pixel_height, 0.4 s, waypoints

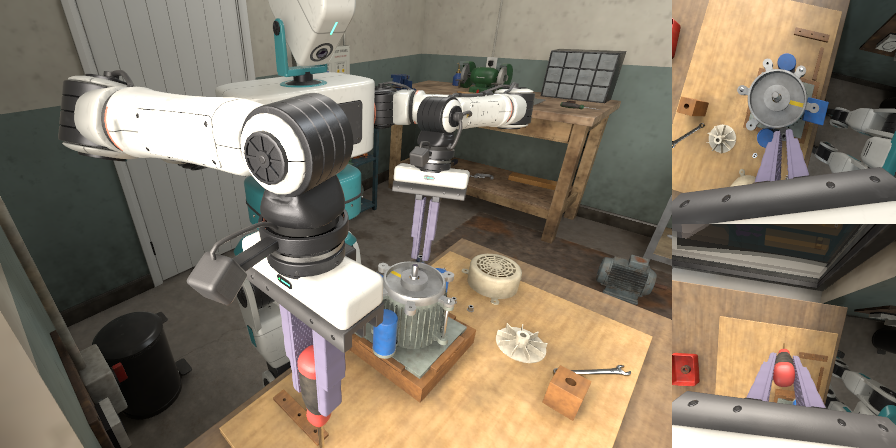R -28 337 255, 0 100 0, -71 0 71, 28. L 157 410 612, -7 98 -19, -93 0 38, 9. Base. Camera 597, -1 49 87, 100 2 0

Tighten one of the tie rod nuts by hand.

R316386260500500500472 L420251187499500500509 B500500500
